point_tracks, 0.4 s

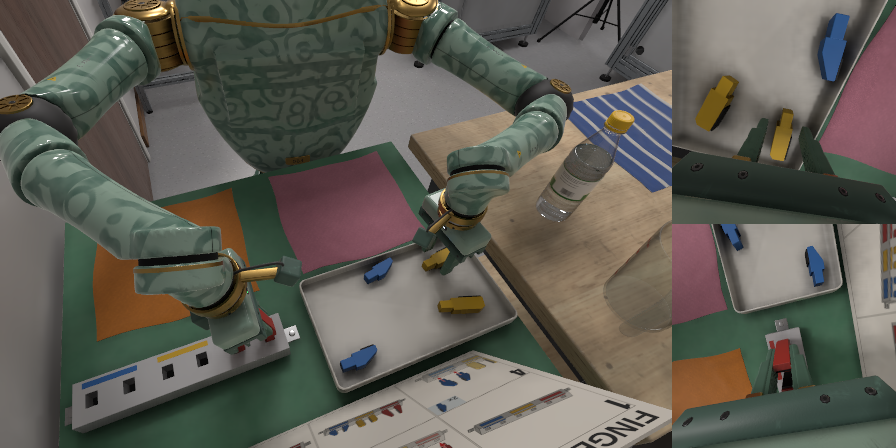R -106 139 532, 20 51 84, 37 75 -55, 17. L 182 58 676, -4 60 80, -47 -71 52, 44. Base. Camera 595, 4 -61 -80
0: (220.8, 291.0, 0.432)
1: (256.0, 310.1, 0.542)
2: (262.9, 333.7, 0.522)
10: (456.7, 213.8, 0.581)
11: (426.1, 242.4, 0.692)
12: (447.8, 269.5, 0.659)
base: (0.000, 0.000, 0.000)

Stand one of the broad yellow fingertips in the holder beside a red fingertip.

0: (222.6, 296.1, 0.443)
1: (258.2, 319.1, 0.549)
2: (261.9, 331.6, 0.538)
10: (454.6, 218.5, 0.590)
11: (424.7, 246.2, 0.702)
12: (446.1, 273.0, 0.669)
